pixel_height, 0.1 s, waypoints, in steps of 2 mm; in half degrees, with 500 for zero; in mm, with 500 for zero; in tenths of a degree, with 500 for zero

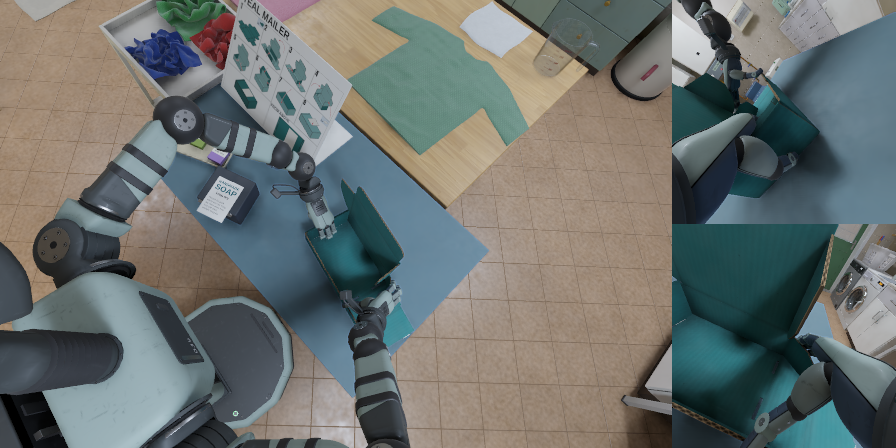R 134 900 132, -30 88 37, 90 14 40, 81, tips 14 -31 88, 18 110 90, 3 111 91, -11 111 88. L 10 939 313, 8 99 -13, -49 15 86, 8, tips 13 -35 102, 17 -54 104, 4 -55 103, -10 -55 102. Base. Camera 1814, 5 94 33, 100 -6 0

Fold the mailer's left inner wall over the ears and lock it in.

R367292456500500500500t501501501i500496502m500499501r500499501 L319230433501500502492t500490496i500507498m500501500r500503499 B500500500
